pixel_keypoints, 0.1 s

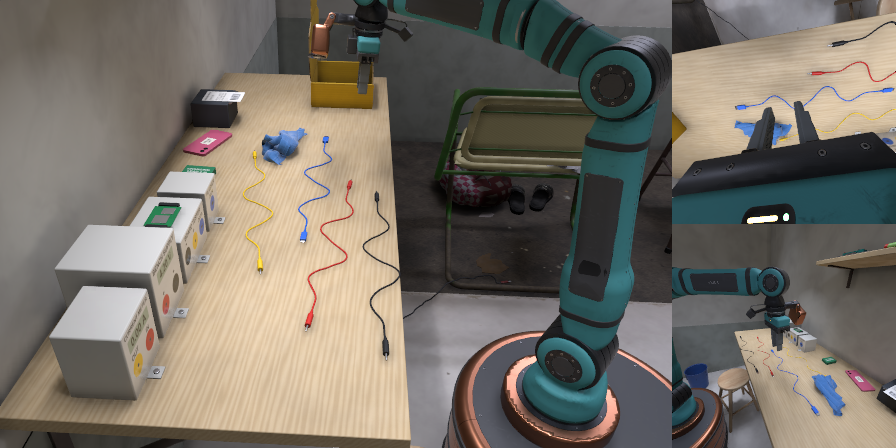R 62 -327 1322, -9 83 55, 2 55 -83, 28. Camera 675, 1 -83 -55

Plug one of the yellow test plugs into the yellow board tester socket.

R517244467506318462512328467
